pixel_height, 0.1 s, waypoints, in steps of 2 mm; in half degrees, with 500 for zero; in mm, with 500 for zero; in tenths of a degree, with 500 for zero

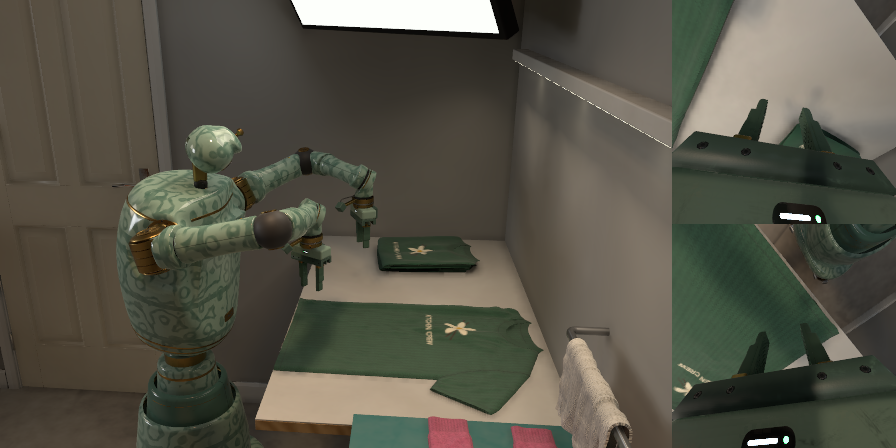R -77 761 1660, 0 100 -1, -80 0 61, 45. L 80 731 1923, 1 100 1, -32 -1 95, 45. Base. Camera 1708, 0 33 94, 100 1 0

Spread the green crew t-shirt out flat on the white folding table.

R311283474500501500500 L362240488 B512575317
